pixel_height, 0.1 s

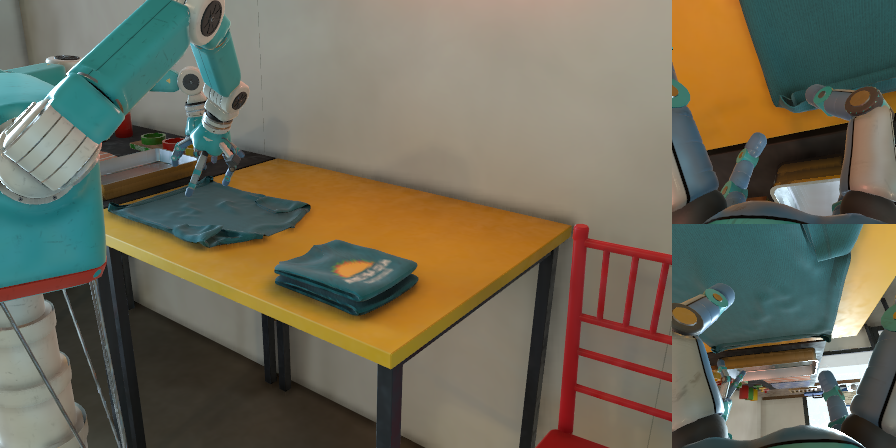R -297 406 1396, -37 87 33, -92 -39 0, 100, tips 0 -57 123, 96 0 108, 0 57 124, -96 0 108. L -339 468 1698, 14 99 -2, -23 2 -97, 50, tips 0 32 123, 96 0 109, 0 -32 123, -96 0 108. Base. Camera 534, 0 36 93, 100 1 0

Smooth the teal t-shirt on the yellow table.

R208173122499487492501t500500500i500500500m500500500r500500500 L208160070498491502501t500500501i500500500m500500500r498500498
